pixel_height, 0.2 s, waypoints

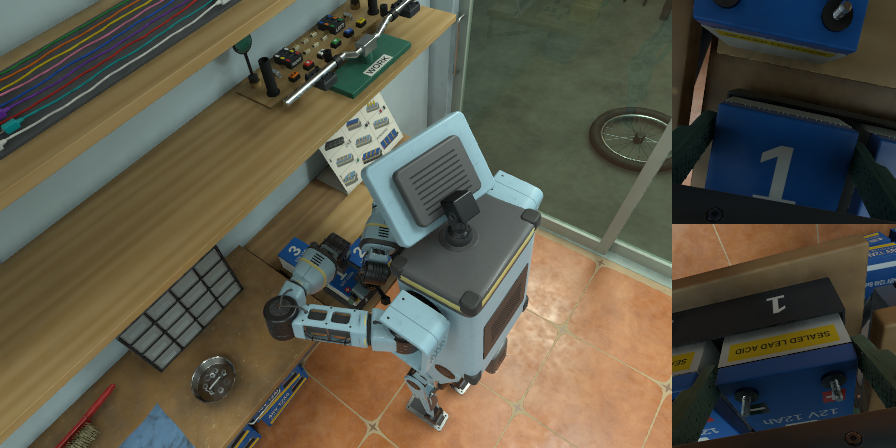R -107 1384 758, -28 92 25, -64 1 -77, 104. L -199 1382 834, -16 98 14, 65 0 76, 104. Base. Camera 1474, -11 79 60, 99 14 0

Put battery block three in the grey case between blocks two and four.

R360287101500500500500 L334270102500500500500 B500500500
